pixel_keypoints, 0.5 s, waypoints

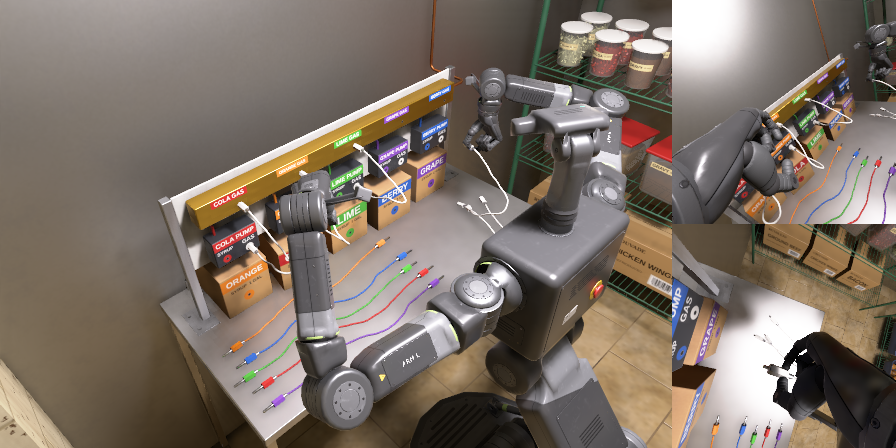R 407 -221 1535, -50 77 40, 79 22 58, 2, tips 18 34 106, 19 57 109, 6 45 62, -10 43 56, -22 42 51. L -10 -39 1053, 24 38 89, 18 89 -43, 18, tips 17 -24 106, 17 -70 107, 6 -43 74, -10 -41 66, -21 -39 59. Base. Camera 1103, -6 -76 -64

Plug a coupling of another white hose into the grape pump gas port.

R638383526605413491605417489t502515492i502484490m500500500r500500500l501499500 L478431500496485499493457501t499500500i500499501m500500500r500500500l500500499 B500500500
